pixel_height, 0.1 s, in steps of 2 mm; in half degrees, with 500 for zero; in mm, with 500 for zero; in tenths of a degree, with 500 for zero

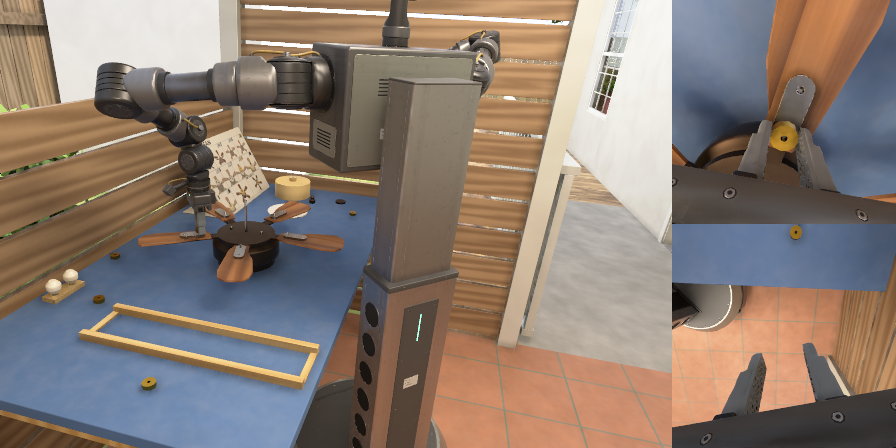R 273 370 1641, 0 100 0, -3 0 100, 40. L -368 552 1226, 0 100 0, -47 0 88, 27. Base. Camera 1436, 2 39 92, 100 -6 0

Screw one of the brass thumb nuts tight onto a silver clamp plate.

R404146533 L199227442500501500515 B500500500
